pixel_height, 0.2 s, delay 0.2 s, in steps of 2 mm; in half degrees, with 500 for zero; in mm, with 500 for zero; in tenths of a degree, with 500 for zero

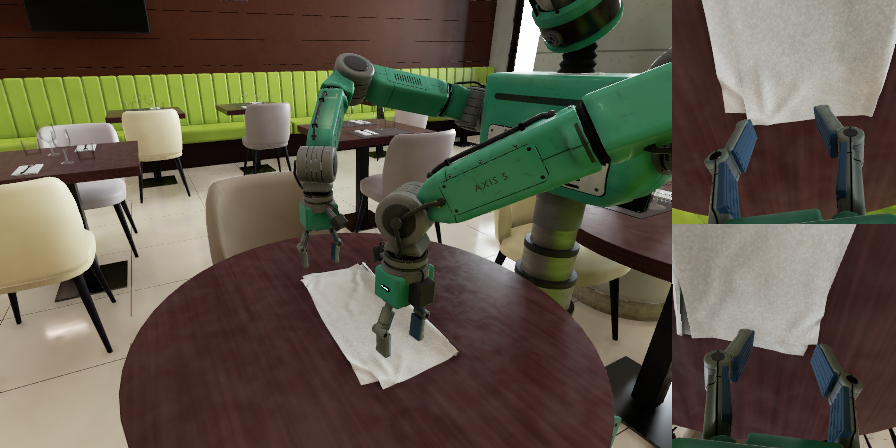R -40 412 784, 0 100 0, -94 0 -34, 57. L 98 412 507, 0 100 0, 83 0 55, 57. Base. Camera 1219, 0 38 92, 100 1 0

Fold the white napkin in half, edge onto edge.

R321273385500486500500 L400356385500513500500 B500500500
